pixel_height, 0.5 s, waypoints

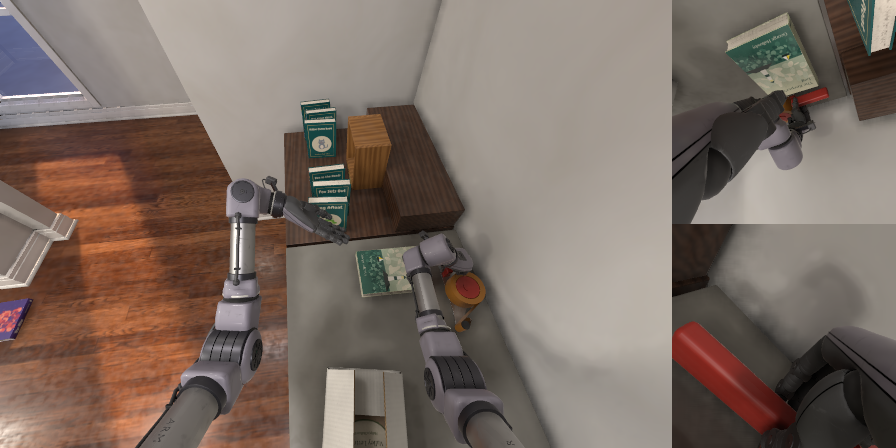R 385 804 328, 6 100 -8, 96 -3 27, 15, tips 15 27 124, 21 58 125, 5 56 125, -11 40 62, -27 37 56. L 9 502 379, 93 -27 24, -34 -87 36, 30, tips 56 -104 74, 30 -143 97, 5 -154 102, -20 -144 98, -44 -123 85. Base. Head 0 58. Camera 837, 0 85 53, 100 0 0

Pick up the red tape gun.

R452265063517500504485t505540481i498478490m500481489r500501494l500501496 L339201335500500500500i500500500m500500500r500500500l500499499 E501500
